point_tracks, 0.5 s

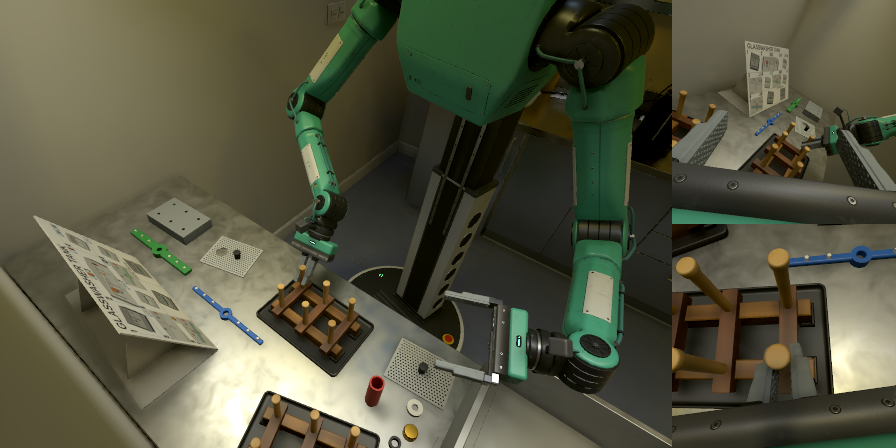R -92 146 960, -37 92 10, -87 -38 33, 12. L 188 178 610, -95 -17 25, 28 -83 49, 110. Base. Camera 848, 7 -73 -68
0: (317.1, 236.5, 0.948)
1: (305.8, 280.5, 0.955)
2: (295.7, 275.3, 0.965)
10: (522.3, 346.4, 0.581)
11: (450.4, 292.8, 0.642)
12: (440.7, 367.4, 0.579)
base: (0.000, 0.000, 0.000)

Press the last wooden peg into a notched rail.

0: (317.0, 237.2, 0.950)
1: (311.9, 284.2, 0.952)
2: (290.0, 272.9, 0.975)
10: (522.3, 346.5, 0.581)
11: (450.4, 292.9, 0.642)
12: (440.7, 367.5, 0.578)
